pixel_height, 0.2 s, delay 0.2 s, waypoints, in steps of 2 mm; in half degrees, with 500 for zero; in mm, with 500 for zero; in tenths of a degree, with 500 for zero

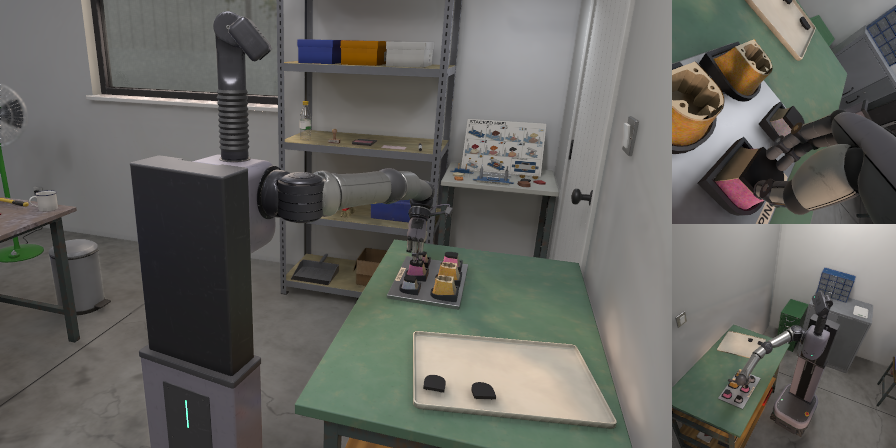R 257 612 1478, 0 100 0, -30 0 -95, 20, tips 12 23 105, 21 55 106, 5 55 106, -8 34 55. Base. Camera 1505, 1 33 94, 100 -2 0

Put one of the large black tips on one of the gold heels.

R418251455500500500495t501504499i500498499m500498499r500500500 B500500500
